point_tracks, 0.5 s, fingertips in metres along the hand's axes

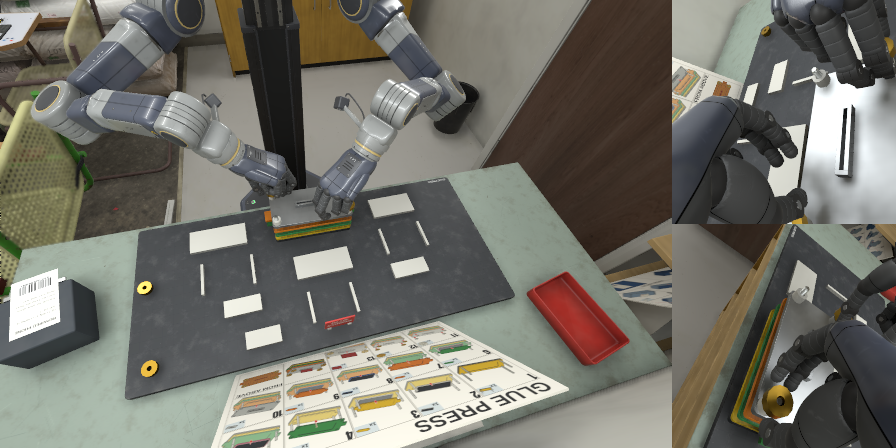R -143 -77 688, -5 53 84, 99 -9 12, 31, tips 15 23 125, 23 70 125, 7 70 125, -10 40 66, -21 39 60. L -7 -39 665, -10 59 80, 70 -53 48, 27, tips 16 -28 123, 24 -70 125, 6 -70 126, -10 -40 66, -21 -39 59. Base. Camera 654, 5 -53 -84
0: (262.7, 149.0, 0.586)
1: (258.9, 189.6, 0.684)
2: (282.3, 187.7, 0.691)
3 thumb: (0.015, 0.023, 0.125)
4 index: (0.023, 0.070, 0.125)
5 middle: (0.007, 0.070, 0.125)
6 ring: (-0.010, 0.040, 0.066)
7 little: (-0.021, 0.039, 0.060)
10: (338.0, 163.5, 0.569)
11: (339.6, 199.7, 0.676)
12: (324.1, 210.6, 0.654)
13 thumb: (0.016, -0.028, 0.123)
14 index: (0.024, -0.070, 0.125)
15 middle: (0.006, -0.070, 0.126)
16 ring: (-0.010, -0.040, 0.066)
17 little: (-0.021, -0.039, 0.059)
base: (0.000, 0.000, 0.000)

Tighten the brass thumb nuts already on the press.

0: (263.0, 149.2, 0.586)
1: (259.2, 189.7, 0.684)
2: (282.5, 187.9, 0.691)
3 thumb: (0.015, 0.023, 0.124)
10: (355.1, 160.9, 0.576)
11: (354.8, 196.3, 0.685)
12: (338.1, 208.5, 0.659)
13 thumb: (0.014, -0.021, 0.124)
14 index: (0.024, -0.071, 0.125)
